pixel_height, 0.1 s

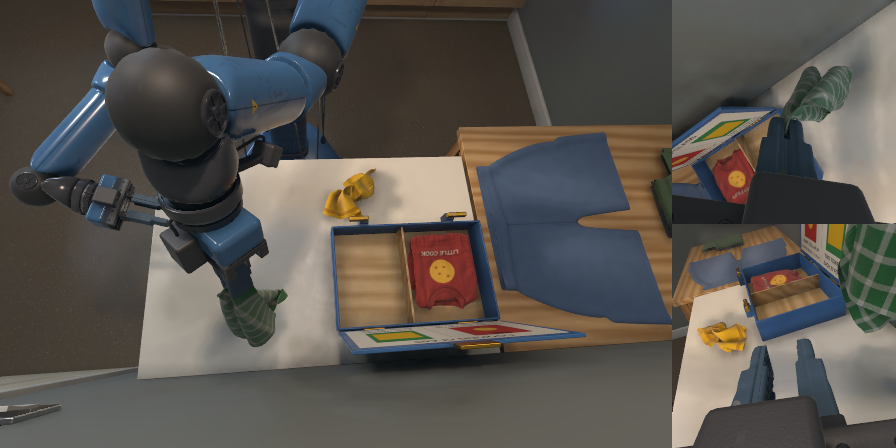R -300 674 235, 96 24 -14, -14 0 -99, 22. L -88 414 62, 7 91 -42, -72 33 61, 2. Base. Camera 947, 7 95 31, 100 -7 0

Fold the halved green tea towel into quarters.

R164213273500500500500 L236279534500496504498 B500500500
